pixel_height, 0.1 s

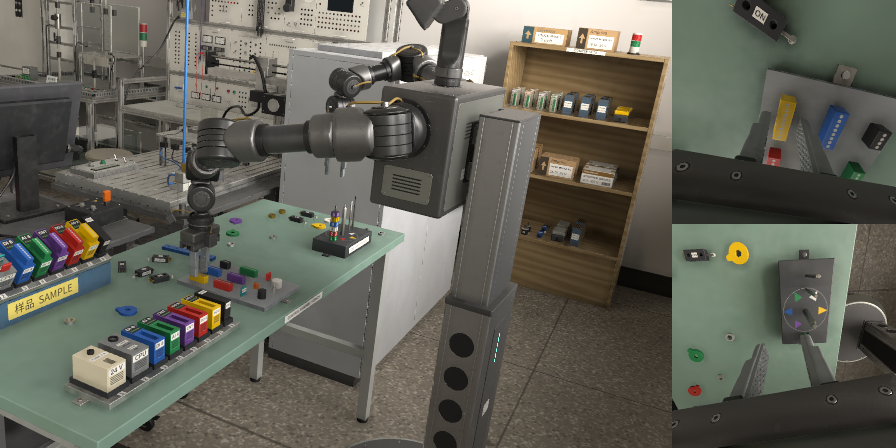R 45 518 2114, 0 100 0, 96 0 -28, 39. L -301 716 1687, 0 100 0, 46 0 89, 31. Base. Camera 761, 3 31 95, 100 -9 0

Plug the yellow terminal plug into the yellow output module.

R334171242 L198274030500500500500 B500500500
